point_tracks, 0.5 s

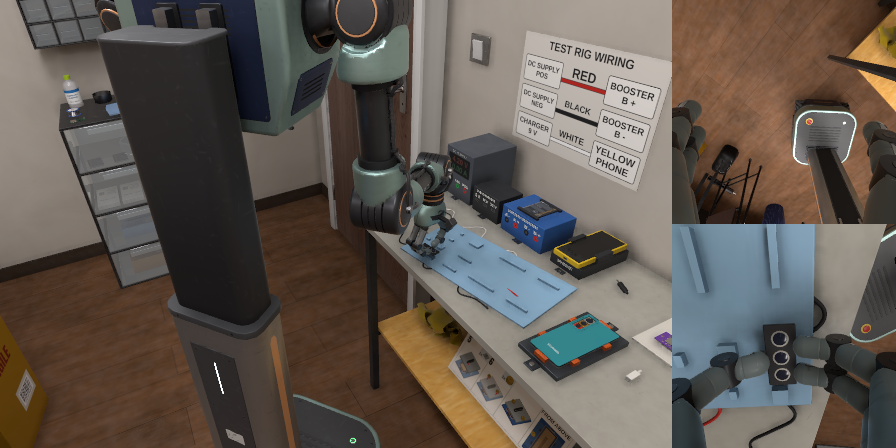R 239 67 1261, 6 84 54, -81 36 -46, 17, tips 0 -20 130, 12 15 131, -12 15 131. L -203 -309 1487, 6 84 53, 89 19 -41, 126, tips 0 75 145, 12 -74 147, -12 -74 147. Base. Camera 775, -6 -84 -54
0: (429.7, 209.0, 1.196)
1: (432.8, 246.1, 1.269)
2: (422.4, 251.6, 1.252)
3: (0.000, -0.020, 0.130)
4: (0.012, 0.015, 0.131)
5: (-0.012, 0.015, 0.131)
10: (262.7, 82.1, 1.423)
11: (288.7, 124.1, 1.458)
12: (248.6, 118.9, 1.517)
13: (0.000, 0.075, 0.145)
14: (0.012, -0.074, 0.147)
15: (-0.012, -0.074, 0.147)
base: (0.000, 0.000, 0.000)

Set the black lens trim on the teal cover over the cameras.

0: (433.8, 207.9, 1.185)
1: (434.7, 246.6, 1.255)
2: (428.3, 249.7, 1.245)
3: (0.000, -0.015, 0.127)
4: (0.012, 0.011, 0.129)
5: (-0.012, 0.011, 0.129)
